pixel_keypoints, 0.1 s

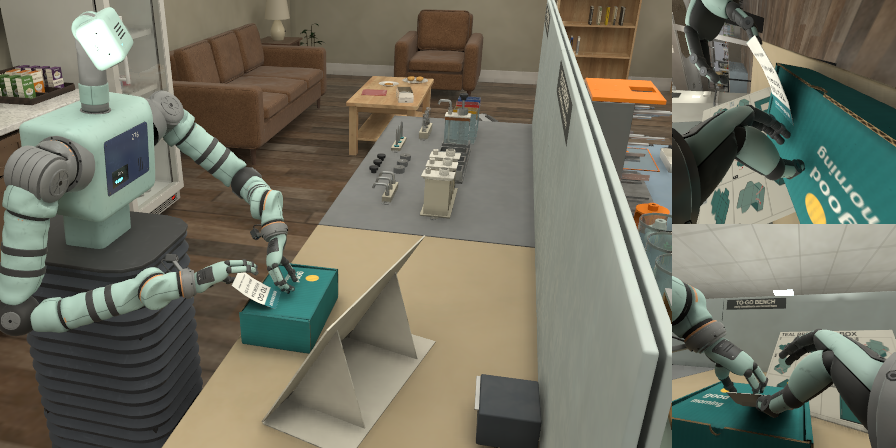R -207 113 1481, 70 13 70, 68 -40 -61, 57, tips 13 0 103, 18 70 105, 3 70 105. L -108 142 1568, 53 80 26, 23 -44 87, 35, tips 13 -16 104, 17 -63 105, 4 -63 105. Base. Camera 878, -1 -91 -41

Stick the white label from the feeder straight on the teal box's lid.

R362564490395581493418562489t500497500i500505500m500505500 L423527500456576503448597499t500500500i500500500m500500500 B500500500
